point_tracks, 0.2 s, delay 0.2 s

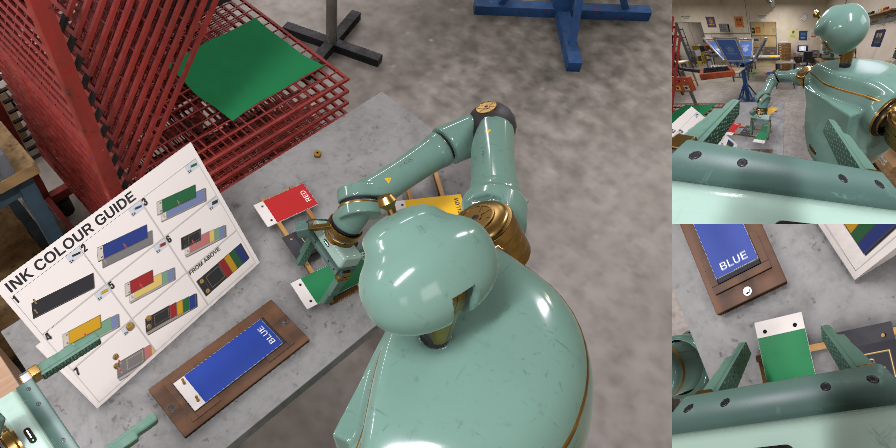R -43 109 1364, -41 71 57, -50 -70 51, 93. L -258 188 810, 74 -49 46, 64 72 -25, 110. Base. Camera 1201, 0 -60 -80
0: (338.3, 235.7, 1.296)
1: (327.5, 299.2, 1.335)
2: (300.1, 257.3, 1.393)
10: (21.2, 447.0, 0.755)
11: (148.7, 425.4, 0.794)
12: (87.0, 339.6, 0.826)
base: (0.000, 0.000, 0.000)

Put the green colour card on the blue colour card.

0: (338.3, 237.1, 1.296)
1: (327.6, 300.3, 1.337)
2: (300.1, 258.3, 1.394)
10: (21.1, 447.0, 0.755)
11: (148.5, 425.5, 0.794)
12: (86.9, 339.7, 0.826)
